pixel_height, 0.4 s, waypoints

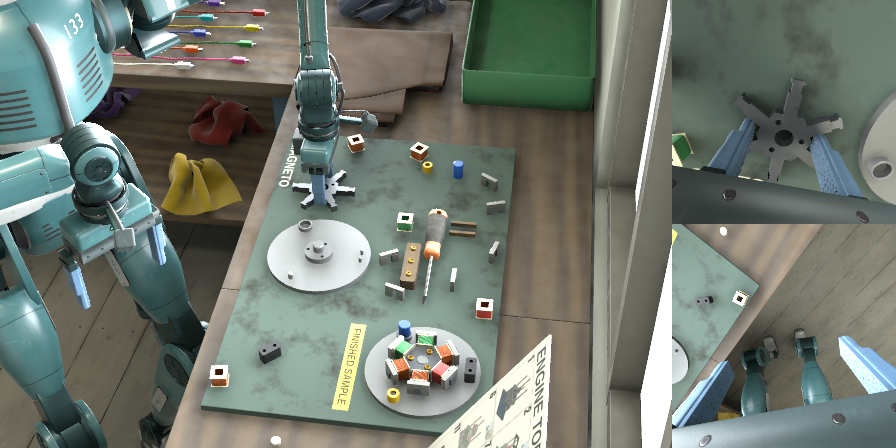R -342 1044 1070, 0 100 0, -76 0 -65, 110. L -86 1274 1514, 0 100 0, -18 0 -98, 58. Base. Camera 1301, -3 67 74, 100 5 0

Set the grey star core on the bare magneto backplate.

L321183049500492500461 B500500500
